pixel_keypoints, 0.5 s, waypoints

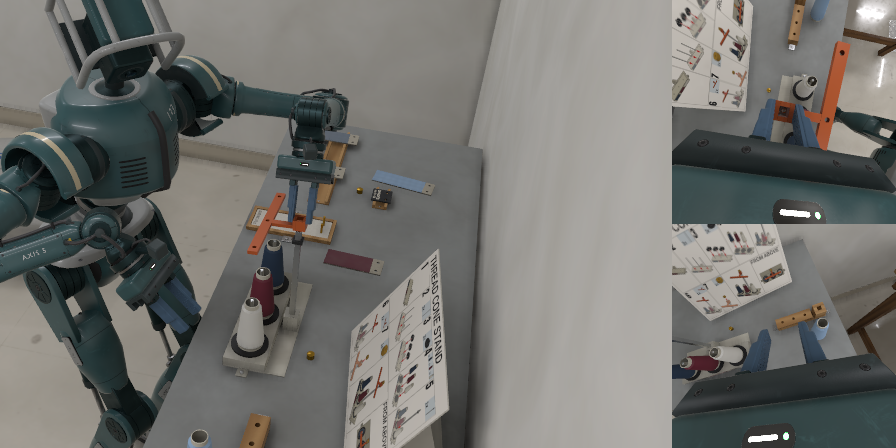R -256 158 1391, 62 73 29, -29 56 -78, 40. L -71 -13 1631, -12 99 8, -98 -13 14, 25. Base. Camera 1283, 9 -79 -60

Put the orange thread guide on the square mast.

R304561499358619500343653500 L467400505457487501467489503 B500500500
